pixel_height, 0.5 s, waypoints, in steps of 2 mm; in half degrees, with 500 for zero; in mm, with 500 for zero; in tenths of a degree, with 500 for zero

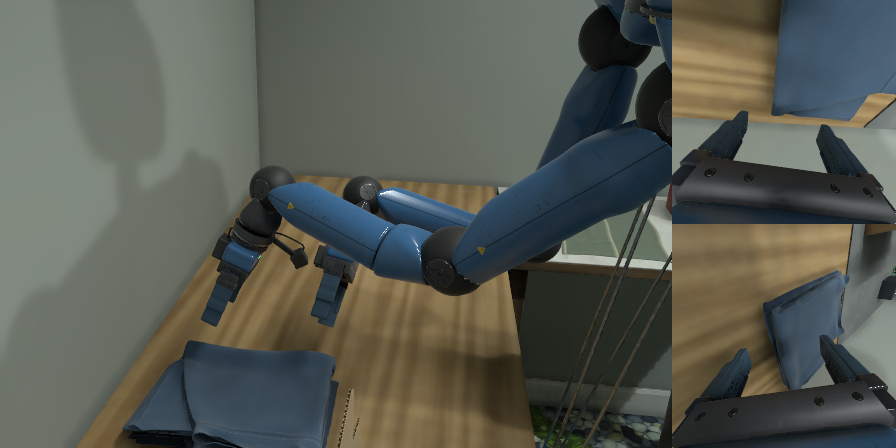R -13 650 1079, -30 76 -57, -10 -62 -78, 94. L -187 619 1058, -41 91 -8, -13 -14 -98, 94. Base. Camera 1546, 0 40 91, 100 -1 0

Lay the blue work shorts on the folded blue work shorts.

R332291468501500500500 L234286489499499500500 B500500500
